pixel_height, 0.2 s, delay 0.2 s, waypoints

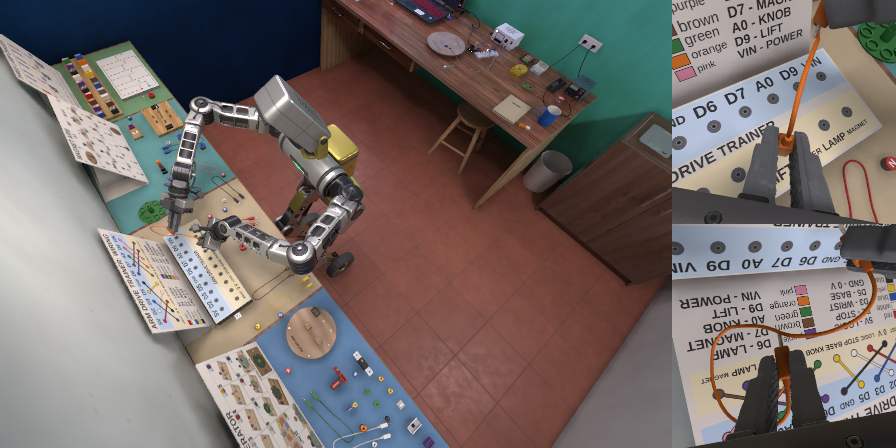R -518 1051 515, -22 64 -73, 89 -18 -42, 11. L -432 1110 492, -70 71 3, 3 0 100, 11. Base. Camera 1245, 7 88 47, 100 -8 0

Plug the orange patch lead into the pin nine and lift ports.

R177236093510492518489 L202246089500502500490 B500500500
